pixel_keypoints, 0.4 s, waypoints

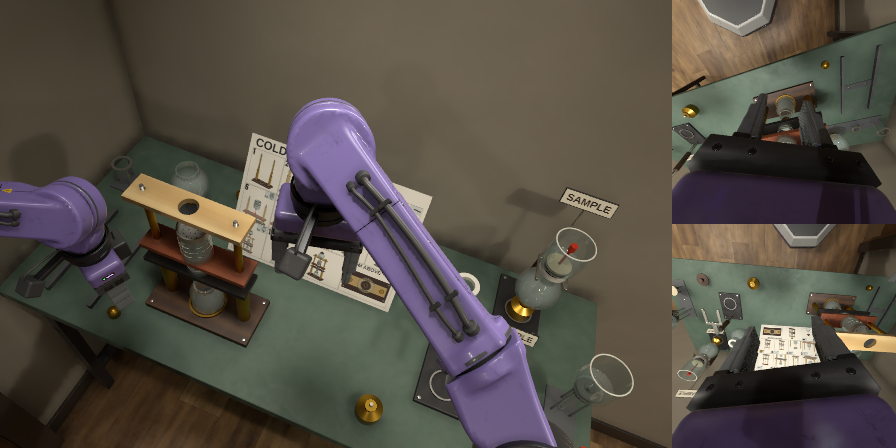R -28 51 620, -11 60 80, -99 -15 -2, 74. L -357 104 793, -6 57 82, -65 -64 40, 46. Base. Camera 1729, 11 -60 -79

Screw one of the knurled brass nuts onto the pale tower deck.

R485470500 L255548615258592586293605617 B500500500
